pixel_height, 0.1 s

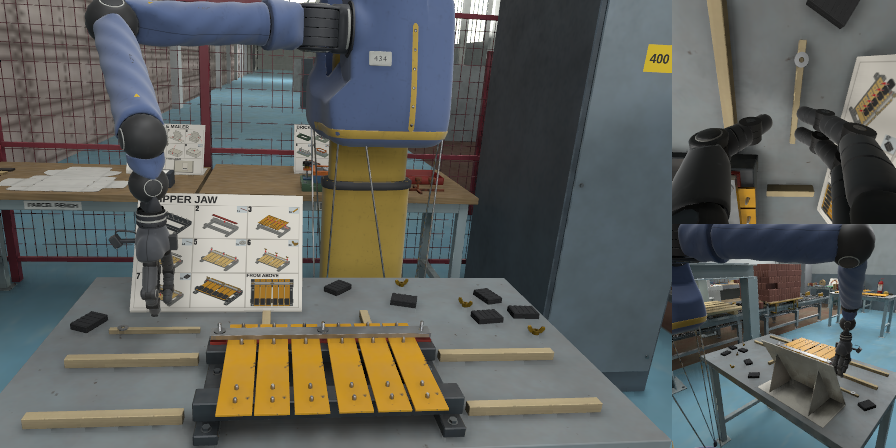R -365 514 1031, 0 100 3, -10 -3 99, 30, tips 0 -27 176, 15 26 178, -15 26 178. Base. Camera 607, 1 30 95, 100 -5 0

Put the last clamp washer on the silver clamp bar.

R136304076499500500500t500499500i500500500m500500500 B500500500
